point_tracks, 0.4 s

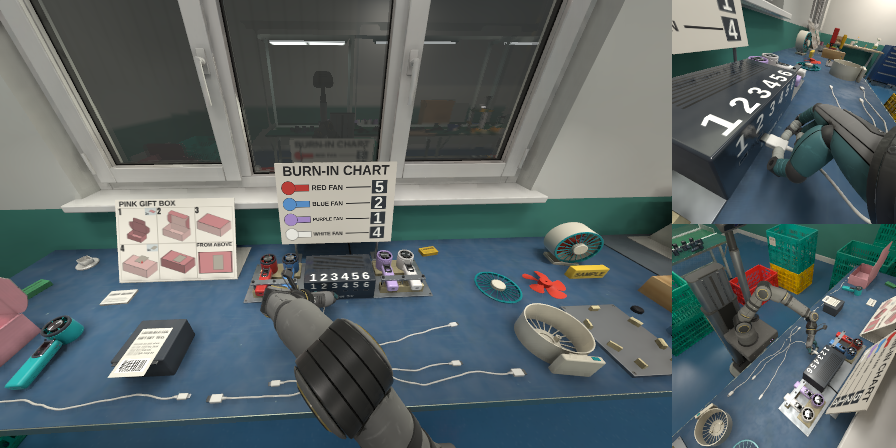R -35 238 705, 0 39 92, 100 -5 2, 6, tips 15 26 91, 15 50 92, 5 38 53. Base. Camera 618, 0 -85 -53
0: (322.0, 294.9, 0.595)
1: (319.8, 298.9, 0.705)
2: (327.9, 298.4, 0.706)
3: (0.015, 0.026, 0.091)
4: (0.015, 0.050, 0.092)
5: (0.005, 0.038, 0.053)
base: (0.000, 0.000, 0.000)

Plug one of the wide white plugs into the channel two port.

0: (322.2, 294.1, 0.599)
1: (320.9, 298.1, 0.709)
2: (327.2, 297.7, 0.709)
3: (0.016, 0.038, 0.086)
4: (0.018, 0.038, 0.085)
